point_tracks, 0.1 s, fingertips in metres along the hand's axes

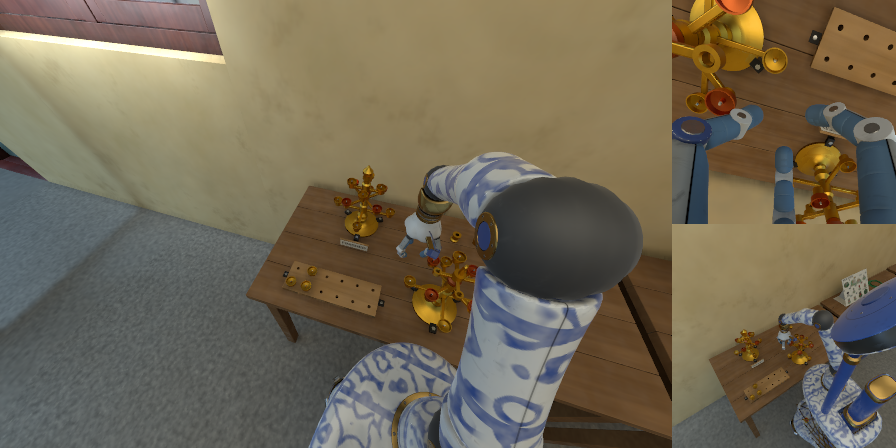R 224 72 694, 1 63 78, -87 -39 32, 44, tips 0 -30 147, 26 15 147, -26 15 147. Base. Camera 829, 0 -63 -78
0: (423.5, 221.7, 0.600)
1: (422.7, 252.5, 0.683)
2: (401.5, 243.3, 0.704)
3 thumb: (0.000, -0.030, 0.147)
4 index: (0.026, 0.015, 0.147)
5 middle: (-0.026, 0.015, 0.147)
base: (0.000, 0.000, 0.000)

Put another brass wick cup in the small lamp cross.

0: (397.7, 222.9, 0.618)
1: (399.7, 252.5, 0.702)
2: (379.4, 244.1, 0.721)
4 index: (0.025, 0.015, 0.146)
5 middle: (-0.025, 0.014, 0.147)
